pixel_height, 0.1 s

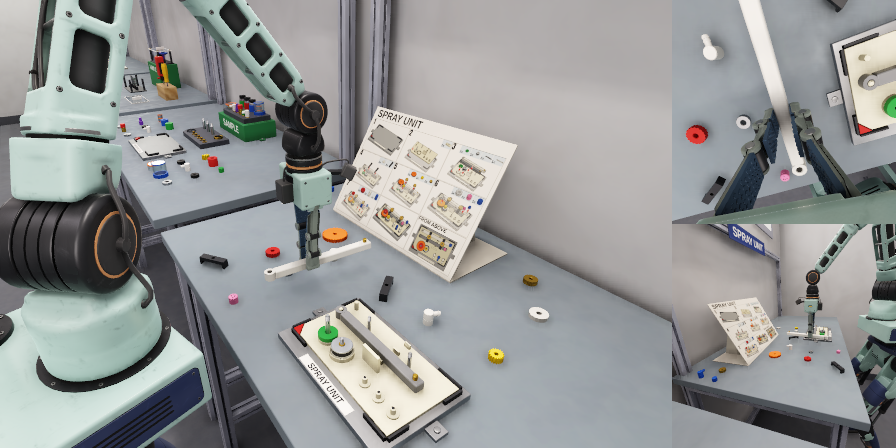R -58 445 707, 0 100 0, 49 -1 -87, 17. Base. Camera 525, -1 47 88, 100 1 0

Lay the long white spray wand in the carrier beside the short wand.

R321258093499534501483
